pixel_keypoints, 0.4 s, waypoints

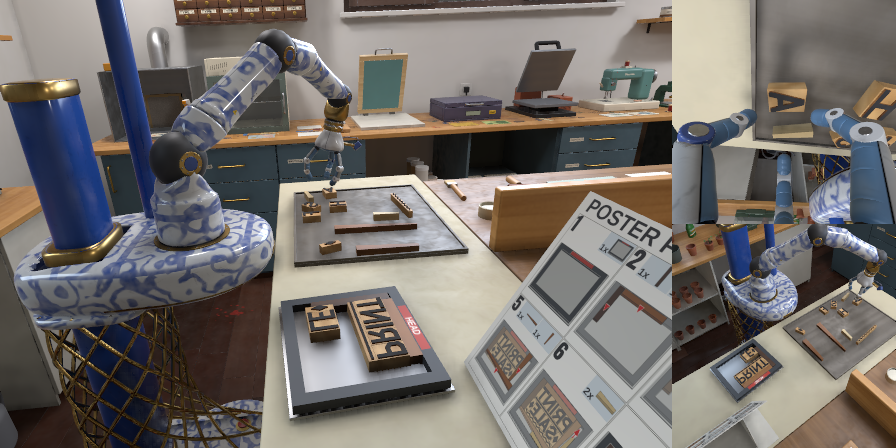R -41 -148 1341, -20 93 31, -25 26 -93, 69, tips 0 -43 146, 37 21 146, -36 21 147. Base. Camera 452, -4 -92 -39

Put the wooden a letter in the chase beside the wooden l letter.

R495385505490437502483443509t500500500i500500500m500500500 B500500500
